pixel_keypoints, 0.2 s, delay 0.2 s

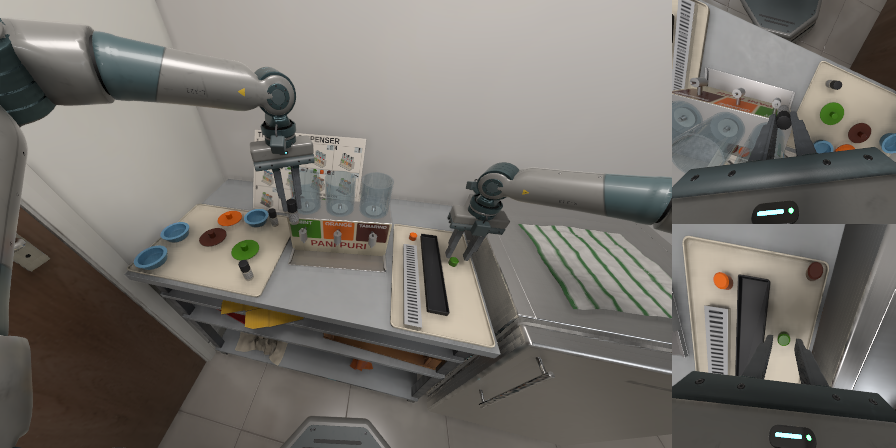R 374 93 689, 0 74 67, 98 13 -15, 41. L -116 -52 586, 0 74 68, -95 21 -23, 25. Base. Head 2 42. Camera 582, 0 -74 -67

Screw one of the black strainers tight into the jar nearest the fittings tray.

R636501500 L467373430465450433478442446 B500500500
